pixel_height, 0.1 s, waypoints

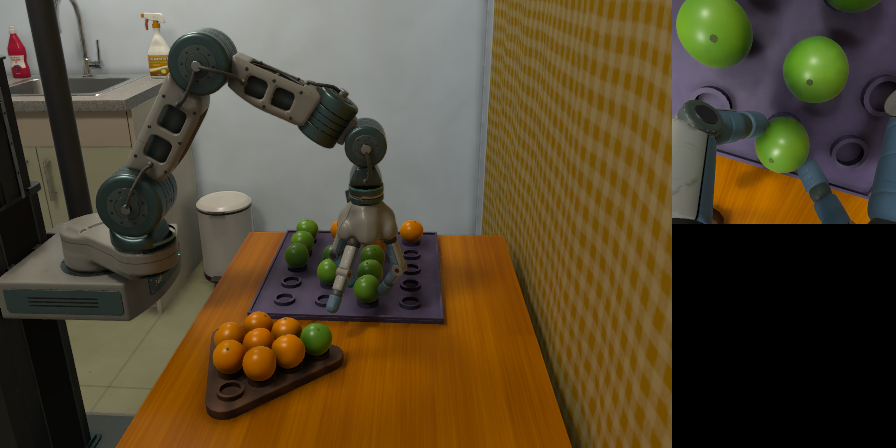R 40 530 1030, 0 100 0, 86 0 -52, 44, tips 0 -32 157, 121 0 141, 0 31 157, -121 0 141. Base. Camera 580, -1 37 93, 100 3 0

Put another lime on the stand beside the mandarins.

R361272080500498499484t500505499i491500507m500493498r509500507 B500500500
